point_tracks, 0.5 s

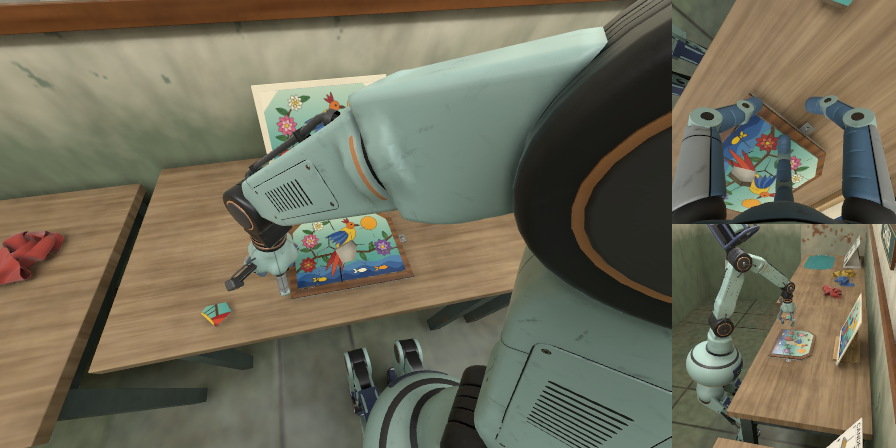R -132 115 532, -10 59 80, -41 -76 51, 56, tips 0 -36 147, 31 18 146, -31 18 146. Base. Head -10 55. Camera 561, 0 -57 -82
0: (271.0, 246.1, 0.436)
1: (282.4, 287.7, 0.513)
2: (273.0, 259.1, 0.552)
3: (0.000, -0.036, 0.147)
4: (0.031, 0.018, 0.146)
5: (-0.031, 0.018, 0.146)
base: (0.000, 0.000, 0.000)
head: (-0.176, 0.958)

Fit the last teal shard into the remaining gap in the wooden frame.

0: (200.0, 280.4, 0.412)
1: (237.9, 310.0, 0.499)
2: (212.6, 292.5, 0.520)
3: (0.000, -0.035, 0.147)
4: (0.031, 0.018, 0.147)
5: (-0.030, 0.018, 0.147)
head: (-0.174, 0.959)
